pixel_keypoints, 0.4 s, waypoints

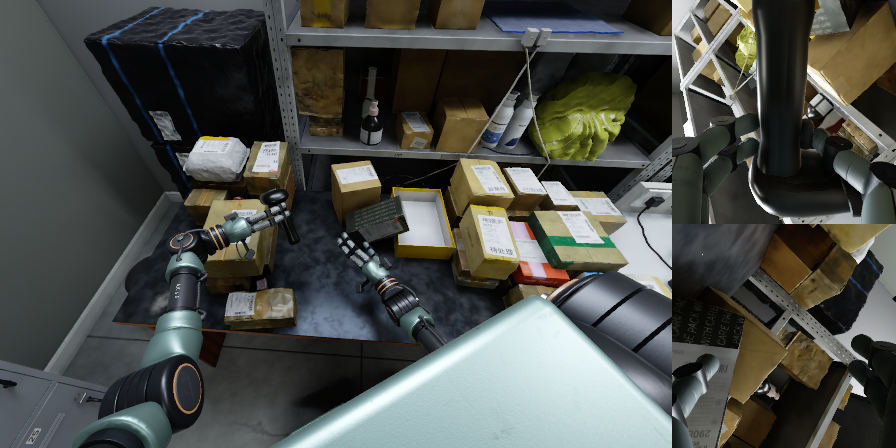R 60 58 822, -47 -68 56, -62 -20 -76, 109, tips 0 -64 146, 12 63 147, -12 63 147. L -150 -35 717, 81 -41 41, -47 -5 88, 41, tips 0 30 146, 12 -28 147, -12 -28 147. Camera 1571, 0 -63 -77

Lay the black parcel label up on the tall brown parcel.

R532582524538542523514516535t500500500i500500500m500500500 L400507500441479491445479509t500495499i500503500m500502500
